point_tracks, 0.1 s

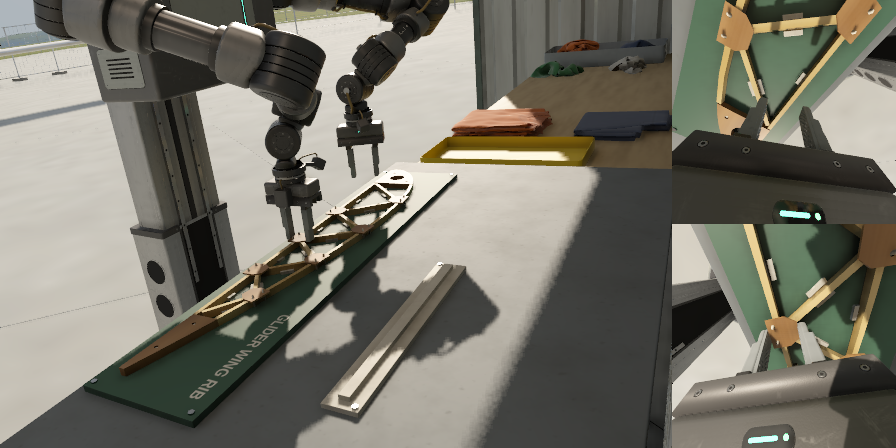R -77 22 1252, 13 92 36, 86 7 -51, 38. L 72 -131 1463, 13 93 36, -98 7 18, 46. Base. Camera 498, -13 -92 -36
0: (289.9, 179.6, 1.209)
1: (287.7, 232.1, 1.267)
2: (310.2, 234.4, 1.238)
10: (358.4, 123.0, 1.420)
11: (350.9, 171.6, 1.469)
12: (377.1, 169.4, 1.457)
base: (0.000, 0.000, 0.000)

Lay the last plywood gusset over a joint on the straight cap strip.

0: (290.1, 180.1, 1.210)
1: (285.9, 232.4, 1.270)
2: (312.4, 235.0, 1.236)
10: (358.3, 123.0, 1.420)
11: (350.8, 171.7, 1.469)
12: (377.1, 169.5, 1.457)
